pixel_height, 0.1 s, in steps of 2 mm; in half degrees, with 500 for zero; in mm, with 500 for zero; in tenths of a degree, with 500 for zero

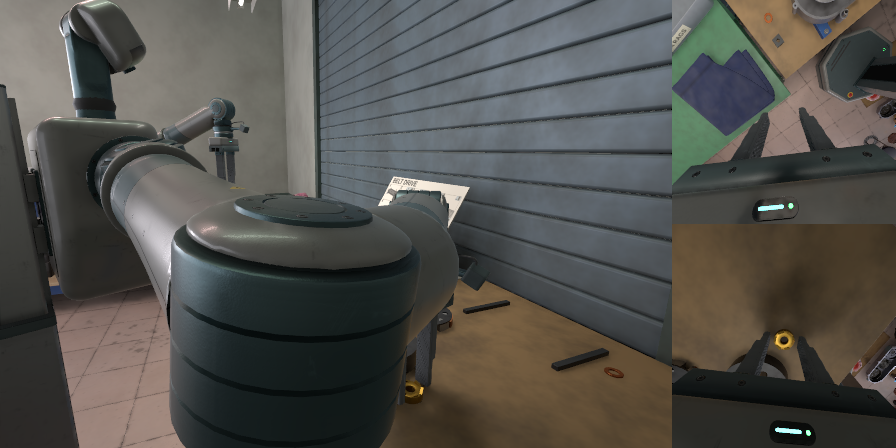R 111 348 456, 0 100 0, -78 0 -62, 51. L -388 123 1224, 0 100 0, -17 0 -99, 56. Base. Camera 1188, 0 21 98, 100 1 0

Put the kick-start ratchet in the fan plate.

R410383420500500500476 L227184533 B500500500
